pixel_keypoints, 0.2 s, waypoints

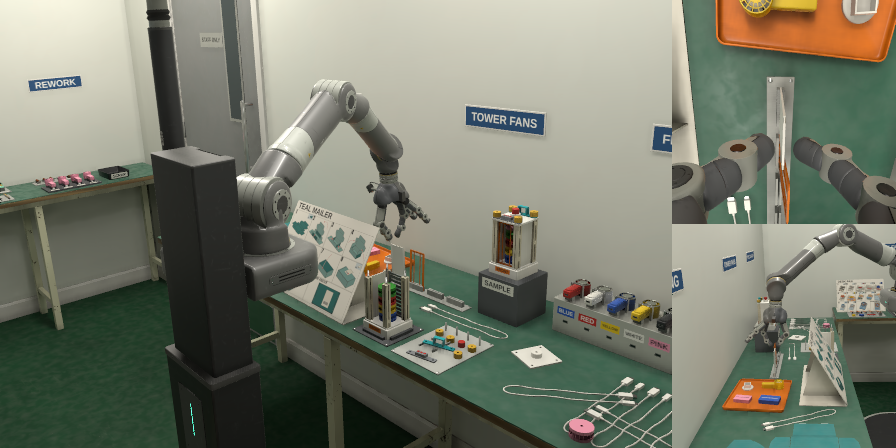R 186 28 2191, 11 93 34, 78 -29 55, 15, tips 0 -20 175, 30 124 157, 0 18 178, -30 124 157. Base. Camera 881, -4 -95 -31

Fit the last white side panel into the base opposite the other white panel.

R553463501551518500561512503t500500500i500499501m500500500r500500500 B500500500
